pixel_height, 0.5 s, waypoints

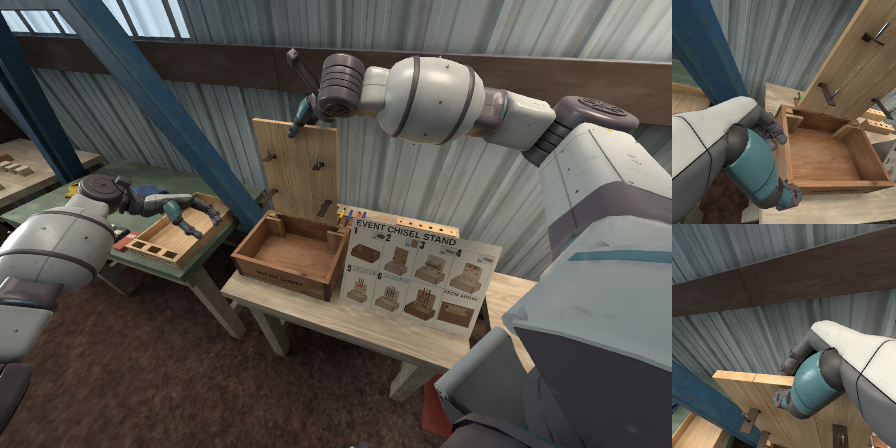R -116 252 652, -67 71 22, 31 0 95, 10, tips 21 41 153, 29 72 154, 6 72 155. L -414 502 512, 70 64 -30, -19 -23 -95, 69, tips 21 -14 153, 30 -103 155, 6 -103 154. Base. Head -32 44. Camera 736, 0 69 72, 100 0 0

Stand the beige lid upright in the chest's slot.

R294134473500502500490t505523492i500486495m500491496 L206225234500500500501t500500500i500500500m500501500 B500500500
